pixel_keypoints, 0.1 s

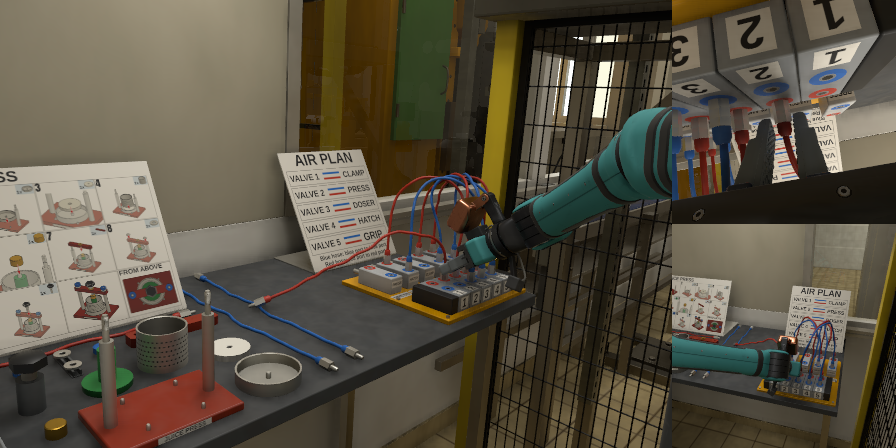R 233 89 1127, -58 42 70, -72 13 -68, 18. Base. Camera 402, 4 -97 -22

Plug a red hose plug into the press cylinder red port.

R660527496620558499607565494 B500500500
